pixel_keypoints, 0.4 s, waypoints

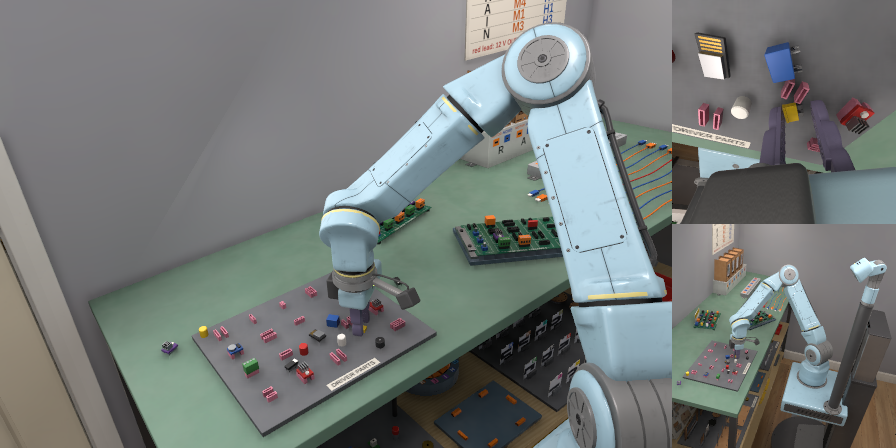R 37 167 864, 8 88 47, 34 -46 82, 25. Base. Camera 577, -8 -88 -47

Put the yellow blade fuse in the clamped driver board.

R517558500519656512524644488 B500500500
